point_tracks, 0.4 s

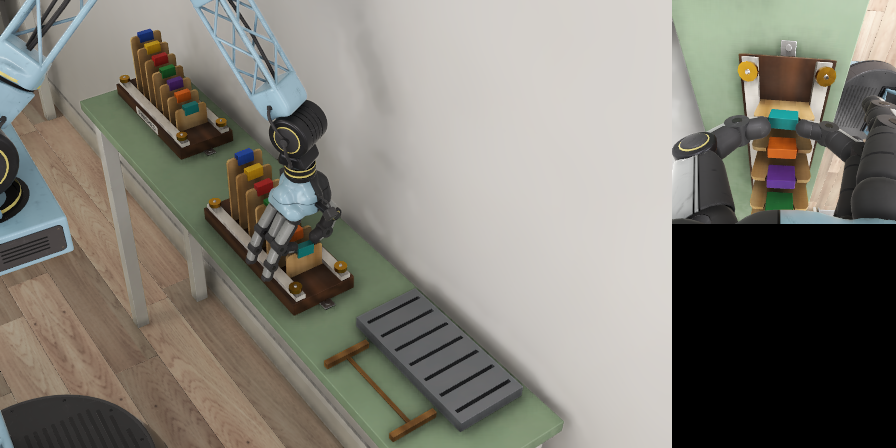R -65 41 1818, 1 76 64, -82 38 -44, 29, tips 0 -28 159, 30 103 172, 0 24 160, -30 102 173. Base. Camera 1284, 0 -77 -63
0: (300.4, 196.4, 1.741)
1: (312.5, 239.0, 1.829)
2: (292.1, 248.5, 1.807)
3: (0.000, -0.028, 0.159)
4: (0.030, 0.103, 0.172)
5: (0.000, 0.024, 0.160)
6: (-0.030, 0.102, 0.173)
base: (0.000, 0.000, 0.000)

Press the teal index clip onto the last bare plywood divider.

0: (300.7, 203.5, 1.751)
1: (309.8, 246.9, 1.836)
2: (295.4, 253.7, 1.821)
3: (0.000, -0.008, 0.147)
4: (0.030, 0.098, 0.175)
5: (0.000, -0.004, 0.144)
6: (-0.030, 0.098, 0.175)
